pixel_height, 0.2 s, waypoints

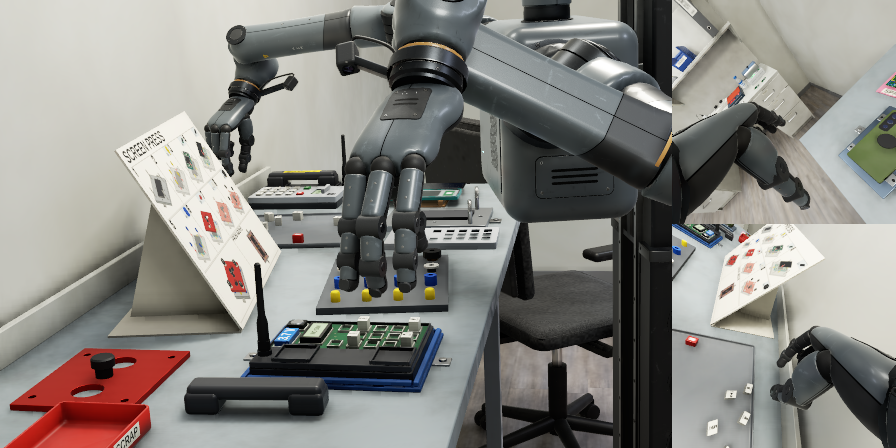R -218 327 1938, -1 100 -4, -61 -3 -79, 15, tips 17 25 124, 25 68 124, 6 44 75, -13 40 67. L 31 212 784, 1 100 -2, 41 1 91, 96, tips 17 13 122, 29 -106 123, 6 -107 125, -18 -107 121. Base. Camera 460, -1 23 97, 100 6 0

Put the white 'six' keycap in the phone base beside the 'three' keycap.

R235182102500501501499t500500500i500500500m500500500r500500500 L391254248t500500500 B500500500
